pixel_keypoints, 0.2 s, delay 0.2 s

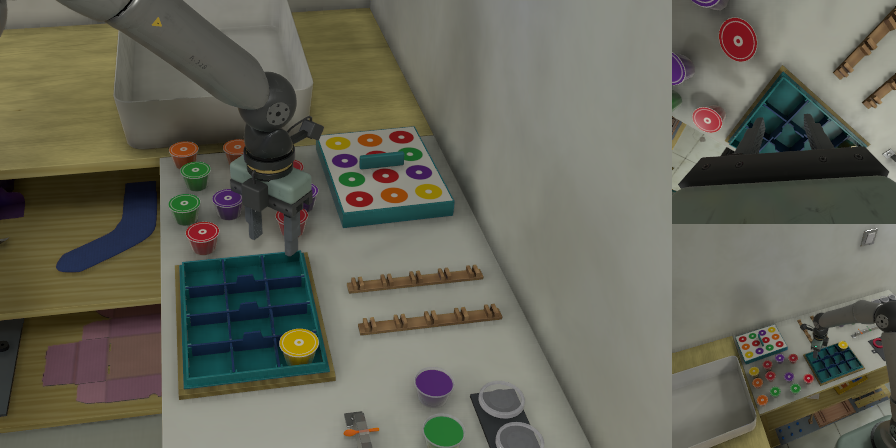R -91 20 1235, -1 80 60, 82 35 -46, 56. Camera 843, 1 -80 -60

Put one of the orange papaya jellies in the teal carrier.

R421361566406448561443473563
